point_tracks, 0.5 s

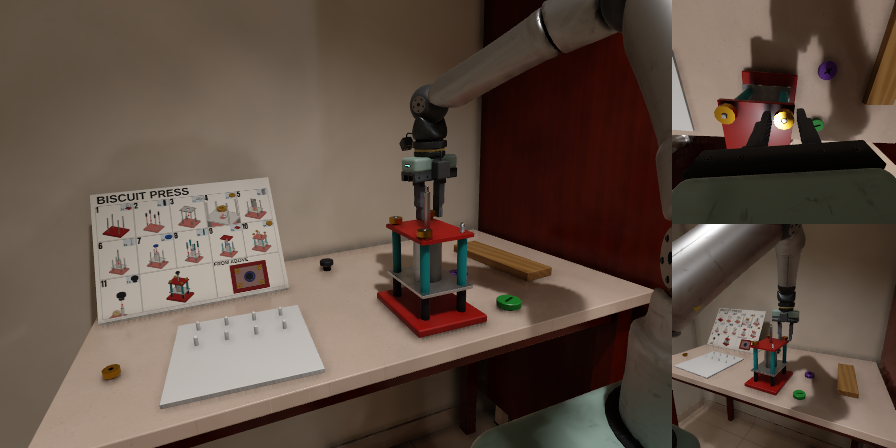R 200 -24 836, 6 97 25, 88 -17 44, 36. Base. Camera 387, -6 -97 -24
0: (428.4, 155.4, 0.807)
1: (418.1, 213.9, 0.824)
2: (438.4, 209.8, 0.849)
base: (0.000, 0.000, 0.000)

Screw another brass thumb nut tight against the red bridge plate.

0: (427.9, 155.4, 0.806)
1: (424.3, 212.6, 0.832)
2: (431.6, 211.2, 0.841)
